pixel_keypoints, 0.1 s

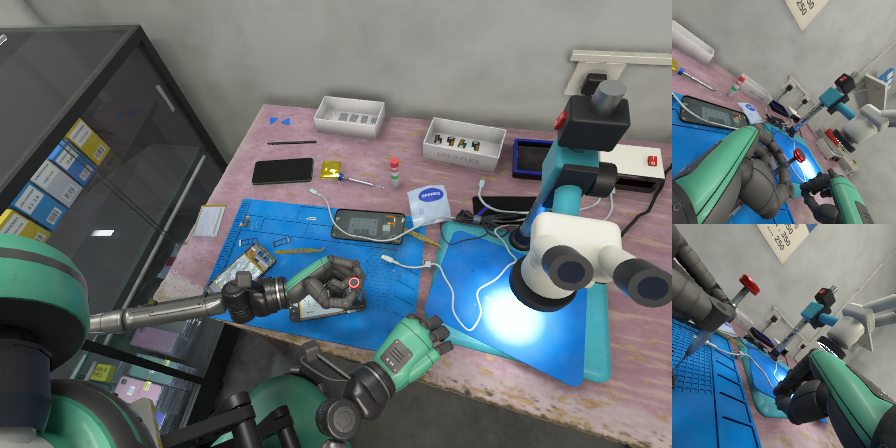R 158 182 624, 61 6 79, 46 -84 -29, 0, tips 13 40 123, 21 48 125, 4 50 125, -12 51 122, -28 53 109. L 48 121 629, 90 37 -23, -44 80 -42, 0, tips 18 -38 106, 19 -54 107, 7 -45 63, -10 -43 56, -22 -41 51. Camera 694, -15 -52 -84

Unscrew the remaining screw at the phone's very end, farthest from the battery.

R557676500585663501593647499t502503500i501503500m500500500r500500500l500501500 L471549509523609499528595497t502485492i503515489m500500500r500500500l501500501
